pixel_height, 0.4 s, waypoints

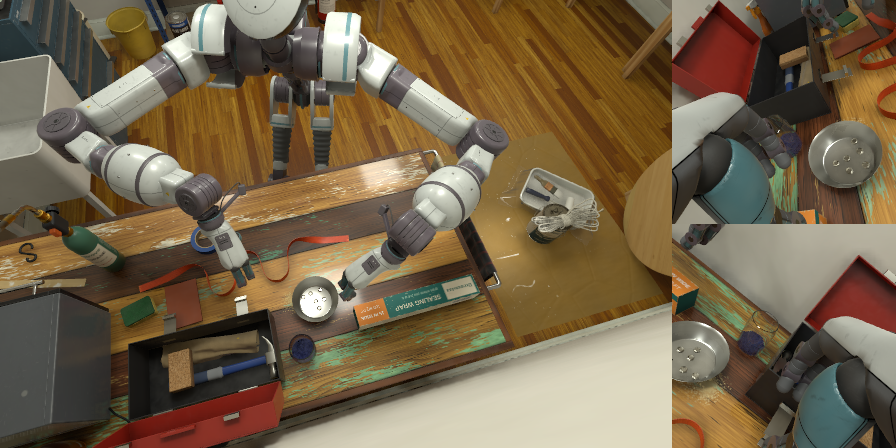R -261 970 352, 0 100 0, 41 0 -91, 50, tips 21 23 153, 30 93 154, 6 94 154. L 70 971 302, 1 100 0, 83 0 57, 50, tips 21 -23 153, 30 -93 155, 6 -93 154. Base. Camera 1192, 0 90 44, 100 0 0

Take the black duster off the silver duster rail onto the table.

R242264222500500500501t500500501i500501501m500500500 L359281221500500500501t500500500i500500500m500500500 B496506503
